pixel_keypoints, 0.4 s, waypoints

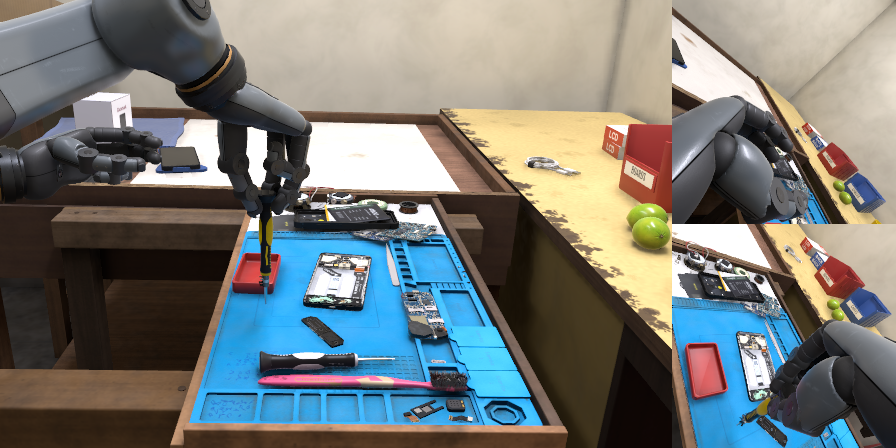R -75 -26 656, 1 92 39, 74 -27 62, 4, tips 17 34 123, 24 55 124, 6 56 124, -14 43 56. L -237 -82 763, 99 11 -2, -6 40 -91, 42, tips 17 -17 124, 26 -76 124, 6 -75 124, -13 -41 66. Camera 353, 3 -93 -36

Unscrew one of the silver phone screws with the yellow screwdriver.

R447283529444452536463450513t500510496i500496499m500496498r500500500 L210383500t500500500i500500500m500500500r500500500
